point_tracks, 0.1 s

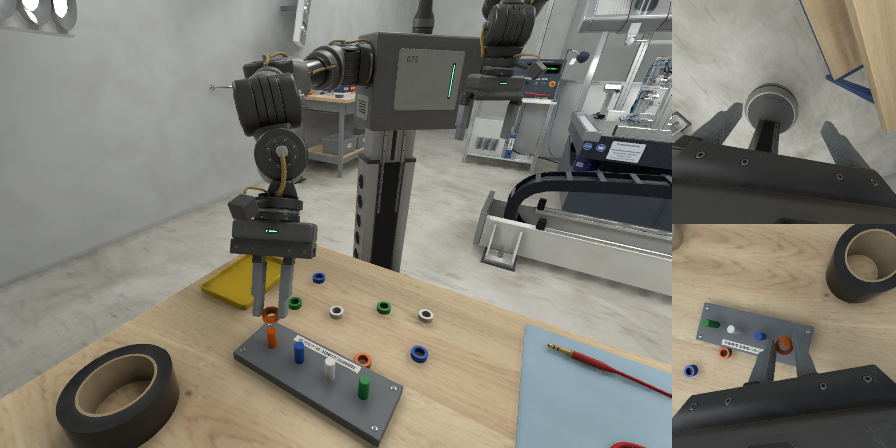R -91 116 440, -7 100 -2, -100 -6 7, 24. L 335 -205 718, -3 89 45, -97 9 -23, 110. Camera 390, 3 -89 -45
0: (275.9, 220.7, 0.443)
1: (285.3, 307.8, 0.439)
2: (254.5, 305.2, 0.442)
10: (495.7, 74.6, 0.664)
11: (457.0, 133.5, 0.703)
12: (506.2, 132.2, 0.733)

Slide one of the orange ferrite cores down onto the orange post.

0: (274.5, 221.4, 0.442)
1: (280.5, 308.6, 0.437)
2: (256.0, 306.5, 0.440)
10: (495.4, 74.5, 0.664)
11: (456.7, 133.3, 0.703)
12: (505.9, 132.1, 0.733)
